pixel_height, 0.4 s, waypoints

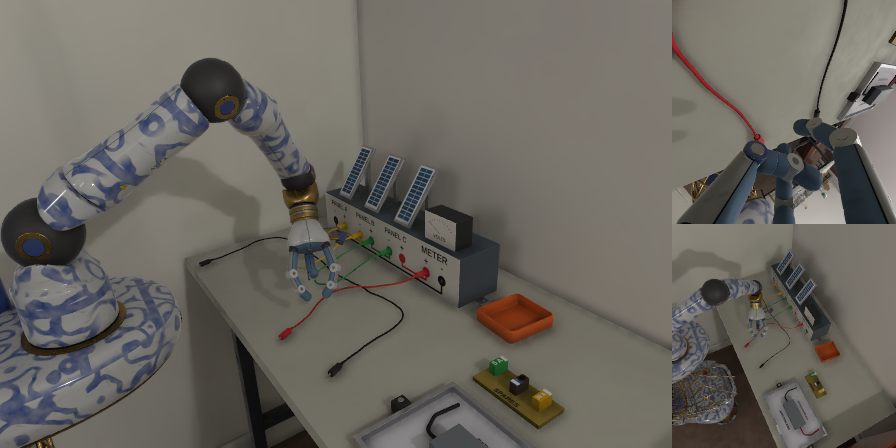R -75 511 843, 11 79 -60, 14 -61 -78, 31, tips 0 28 102, 18 11 147, -18 10 146. Base. Camera 579, -3 40 92, 100 7 0

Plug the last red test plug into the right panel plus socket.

R293299068500567502500t500500500i500500500m500500500 B500500500
